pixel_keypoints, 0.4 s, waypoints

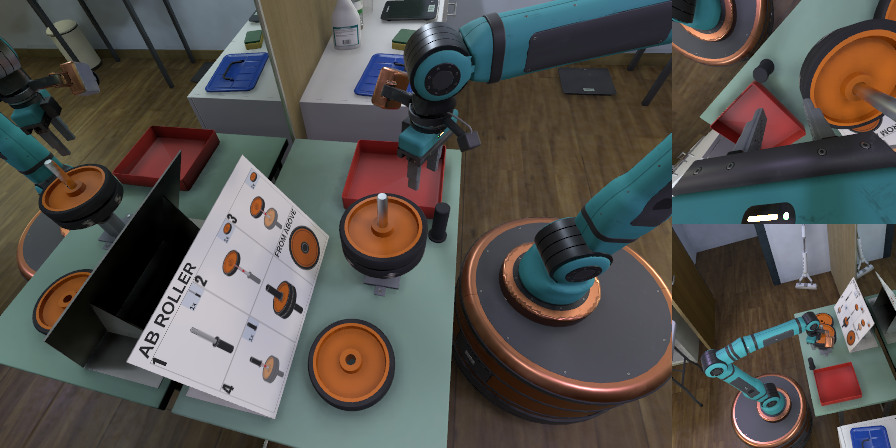R 168 -97 684, 11 60 80, -67 64 -38, 52. Camera 734, -12 -60 -79

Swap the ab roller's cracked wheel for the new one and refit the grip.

R564364518567419521556456509
